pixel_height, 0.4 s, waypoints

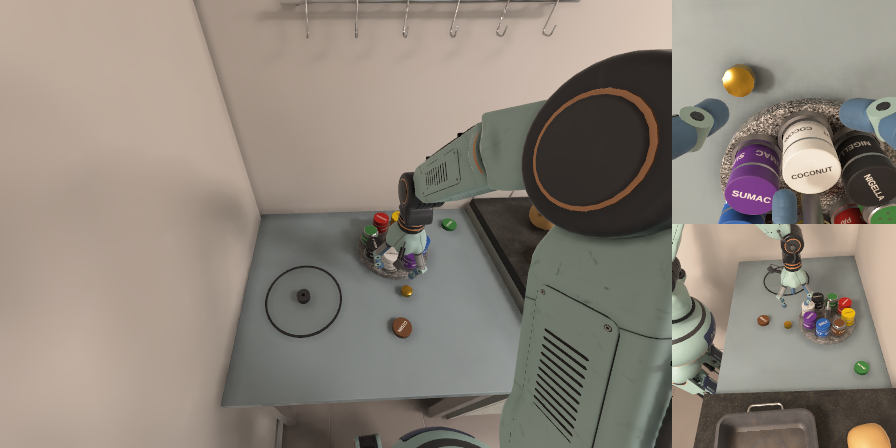R 167 575 388, 0 100 0, -60 0 80, 78, tips 0 -47 147, 41 23 146, -40 24 146. Base. Camera 692, 0 74 68, 100 0 0

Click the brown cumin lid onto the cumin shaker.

R403299085499496500501t500500500i500501500m500500500
